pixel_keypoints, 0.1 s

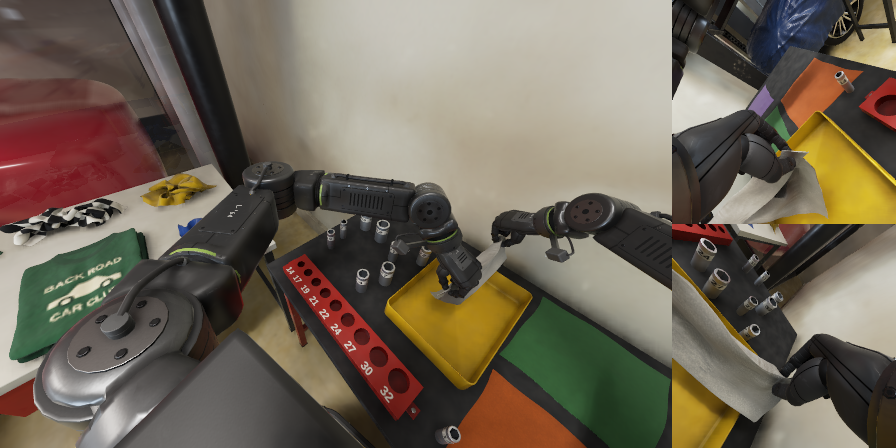R 411 45 567, 19 59 78, -62 -54 56, 0, tips 11 30 104, 14 42 105, 6 38 53, -9 36 47, -19 35 42. L 238 138 471, 14 65 75, -63 -53 57, 0, tips 12 -32 103, 15 -45 104, 6 -38 52, -8 -36 47, -18 -35 43. Base. Head 36 44. Camera 620, 0 -72 -69

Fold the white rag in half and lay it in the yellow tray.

R682478494t503515495i502487494m500500500r500500500l500500500 L630548491t502490496i501509496m500500500r500501500l500500500 B500500500
